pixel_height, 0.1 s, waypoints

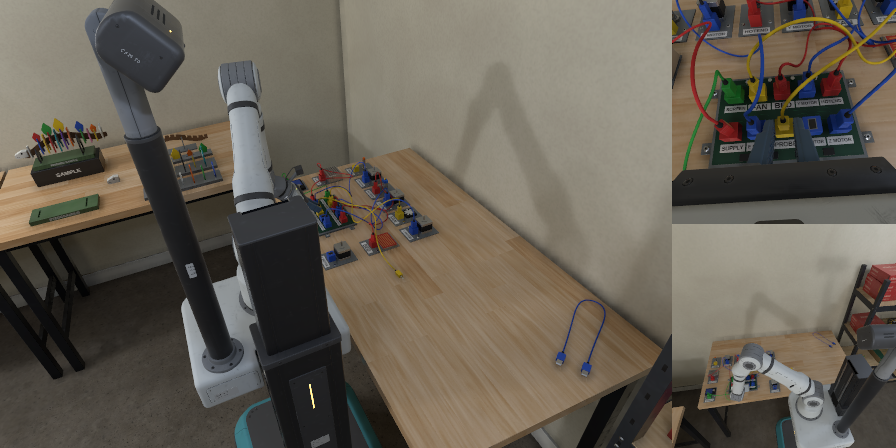R -134 862 1264, 66 70 26, 38 -1 -93, 21. Base. Camera 910, -4 60 80, 100 7 0

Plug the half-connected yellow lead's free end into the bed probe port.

R312202066500500500506 B500500500
